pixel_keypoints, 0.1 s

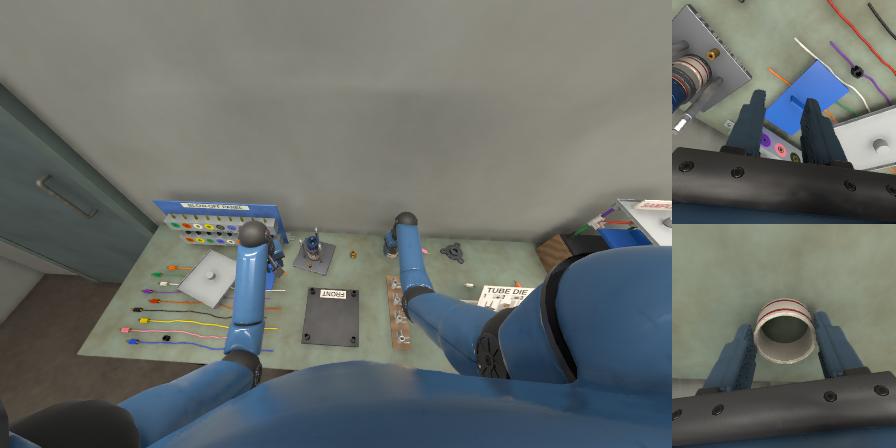R 251 117 990, -1 55 83, -98 15 -11, 57. L -215 143 779, 0 52 86, -89 39 -24, 36. Base. Camera 902, 0 -59 -81

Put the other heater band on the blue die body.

R562516494563535494549538495 B500500500
